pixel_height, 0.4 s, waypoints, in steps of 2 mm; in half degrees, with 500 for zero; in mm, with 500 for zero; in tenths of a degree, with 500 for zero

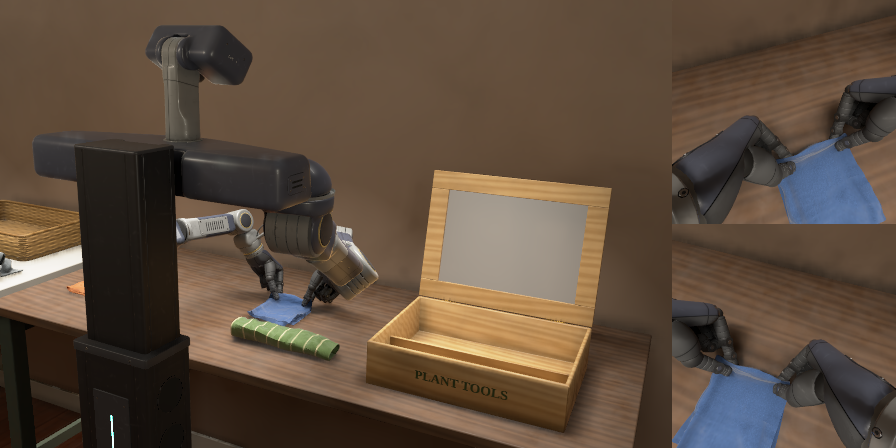R -63 693 1802, -56 83 -9, 42 37 83, 0, tips 16 39 125, 16 54 126, 6 45 63, -10 43 56, -22 42 51. L -148 693 1846, 25 83 -50, -43 -37 -82, 0, tips 16 -36 125, 18 -50 125, 7 -45 63, -10 -43 56, -22 -42 51. Base. Camera 1538, 1 25 97, 100 -2 0

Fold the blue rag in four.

R307302422500500500500t501521492i503479492m500500501r500500500l501499500 L277295422500500500500t500480493i502518492m500501500r500500500l500500501 B500500500
